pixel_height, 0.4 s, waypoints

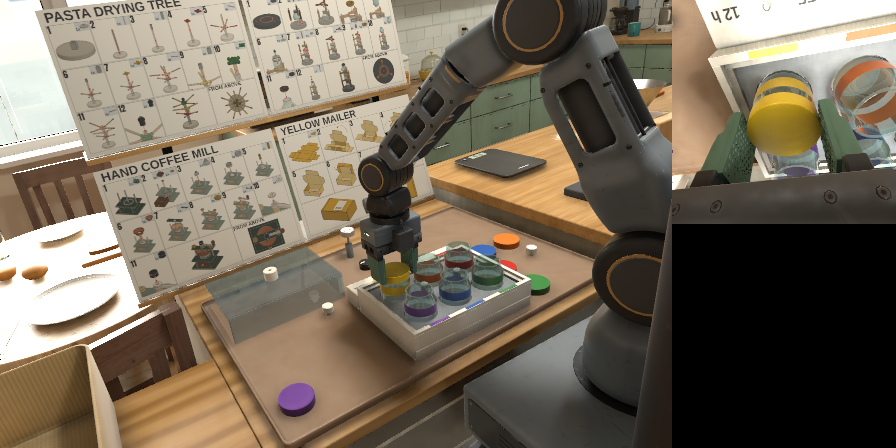R 47 445 768, -1 100 0, 88 1 47, 56. Base. Camera 552, -5 41 91, 99 13 0

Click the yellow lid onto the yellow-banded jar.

R393270103500500500515 B500500500
